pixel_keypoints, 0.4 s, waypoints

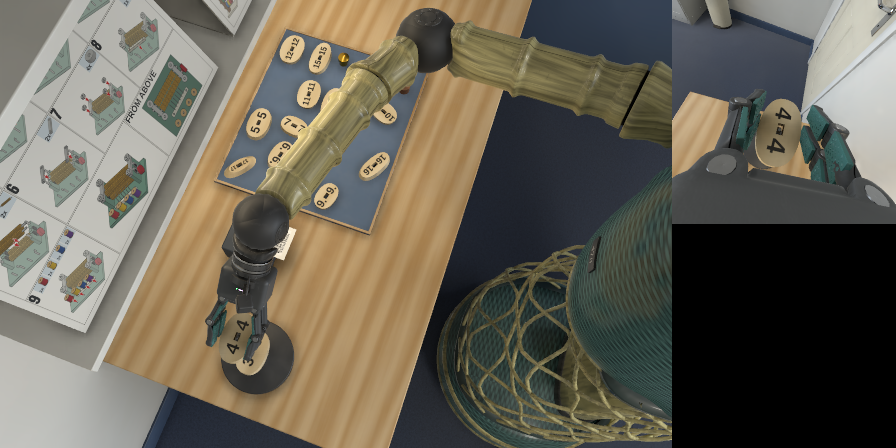R -173 194 1043, -25 86 45, -94 -33 11, 56. Base. Camera 1369, 0 -32 -95

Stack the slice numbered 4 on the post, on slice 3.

R421607616425691611393673610 B500500500
